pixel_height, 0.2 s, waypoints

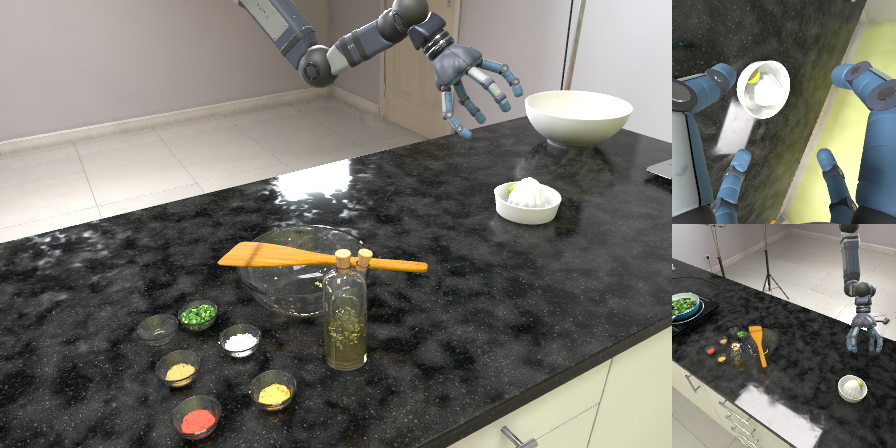R 294 330 1035, 62 72 -32, 8 -47 -88, 114, tips 0 -65 147, 65 0 147, 0 65 147, -65 0 147. Base. Camera 512, -2 48 88, 100 3 0

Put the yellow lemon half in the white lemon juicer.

R491111182500500501521t500489500i512500499m500512500r488500499 B500500500
